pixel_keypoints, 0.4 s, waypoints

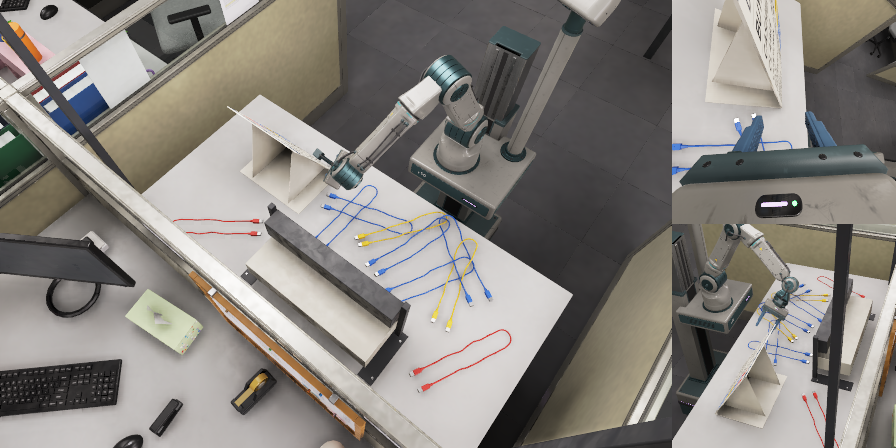R -5 -184 1491, -17 -21 96, 50 -86 -10, 60. Base. Camera 1431, -4 -48 -88

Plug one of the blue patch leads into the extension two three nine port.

R499428525487435524501404522 B500500500
